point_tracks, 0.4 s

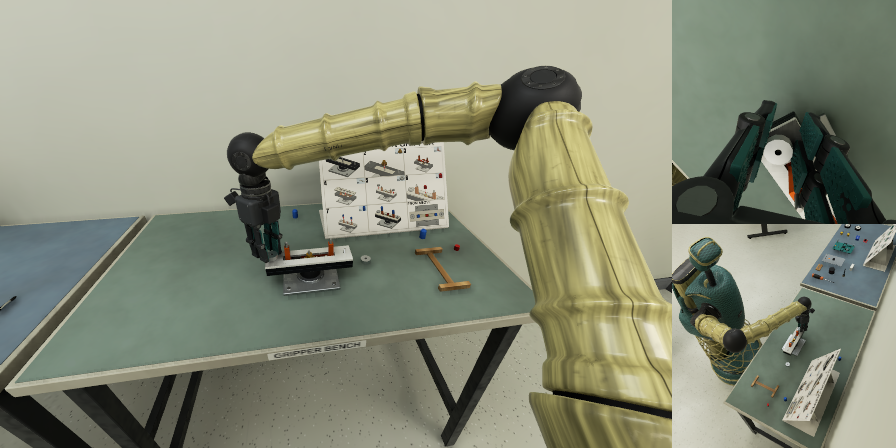R -170 60 650, 0 86 52, 61 -41 68, 27. Head -14 32. Camera 487, 0 -85 -53
0: (257.8, 203.8, 0.589)
1: (257.5, 252.4, 0.634)
2: (272.6, 243.2, 0.666)
head: (-0.247, 0.556)

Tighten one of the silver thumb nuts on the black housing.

0: (257.7, 204.0, 0.589)
1: (255.0, 253.7, 0.632)
2: (275.8, 242.0, 0.672)
